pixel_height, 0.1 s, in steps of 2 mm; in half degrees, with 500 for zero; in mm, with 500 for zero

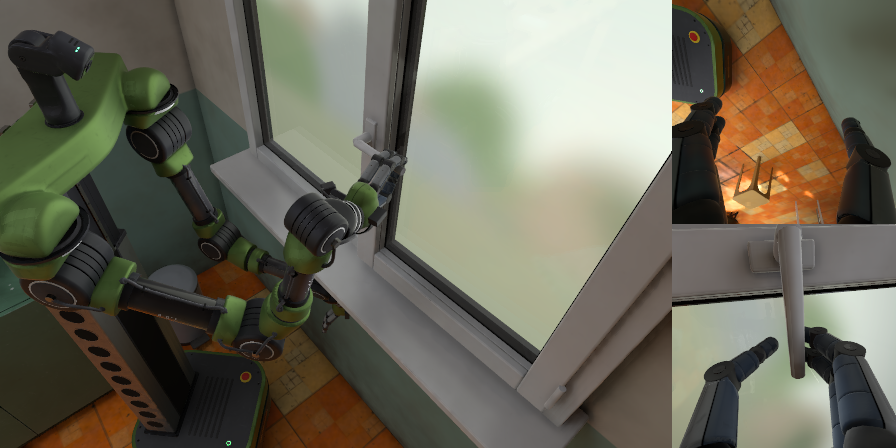R 109 524 656, 59 -15 79, -11 -99 -10, 14, tips 0 -15 145, 12 17 148, -12 15 146. L 32 1280 779, 2 100 -3, 100 -2 1, 126, tips 0 75 145, 12 -74 147, -12 -74 147. Camera 2081, 0 72 70, 100 0 0

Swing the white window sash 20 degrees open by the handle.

R384175778503497498498t500500500i500495498m500499500 L346325401500500500500
